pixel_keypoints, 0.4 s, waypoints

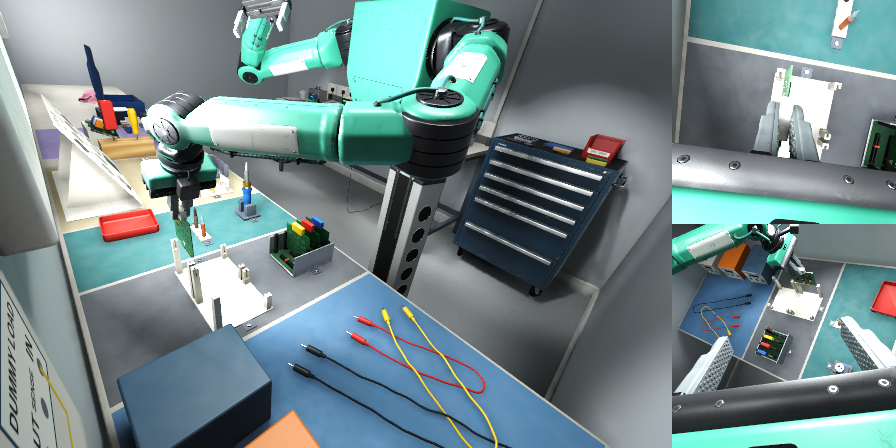R -192 -488 745, -14 93 -35, -96 -4 29, 110. L -312 -26 599, -37 63 68, 73 -25 63, 11. Camera 505, 13 -86 -49

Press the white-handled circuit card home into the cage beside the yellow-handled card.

R433159500446200500400212500 L427410627420470604412473618
